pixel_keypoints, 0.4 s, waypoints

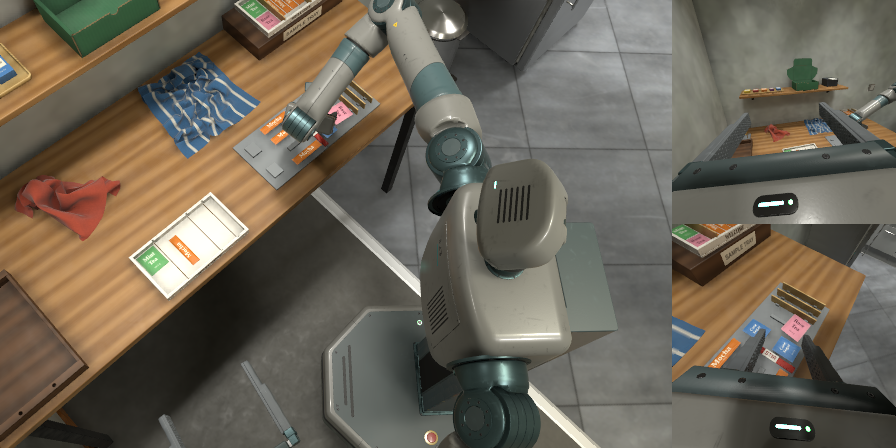R -43 -319 1658, 17 -30 94, 94 33 -7, 68. L -190 257 866, -55 -75 36, 83 -53 18, 128. Base. Camera 1496, 8 -40 -91

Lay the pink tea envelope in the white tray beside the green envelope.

R477316535489306533509335523 L412859500415713500329799500 B500500500
